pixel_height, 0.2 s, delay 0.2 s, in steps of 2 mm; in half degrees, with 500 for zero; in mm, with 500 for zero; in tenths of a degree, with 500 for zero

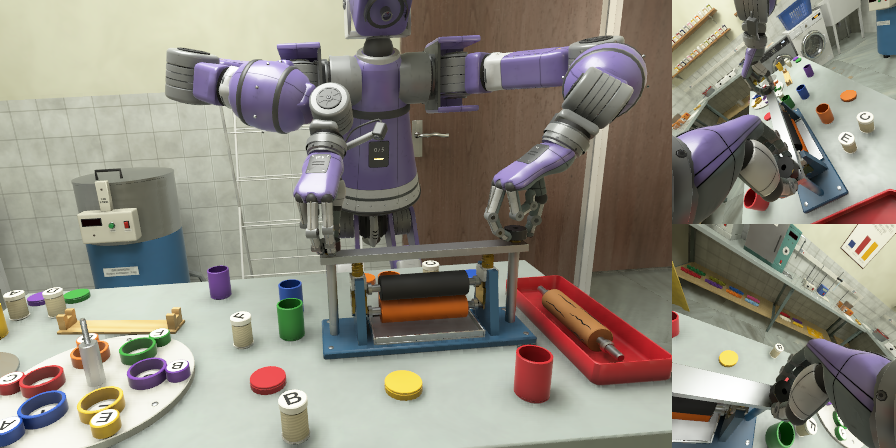R -21 217 657, 1 100 0, -29 0 -96, 25, tips 14 26 124, 24 66 125, 6 66 125, -10 44 55. L 273 217 672, 1 100 0, 99 -1 13, 26, tips 16 -26 124, 24 -66 125, 7 -66 125, -10 -42 56. Base. Camera 1190, -1 28 96, 100 5 0

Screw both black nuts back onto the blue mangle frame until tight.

R328242486501598501485t505517495i499491498m501494498r500500500 L514230486500597501485t501481495i499508498m500508497r500500500 B500500500
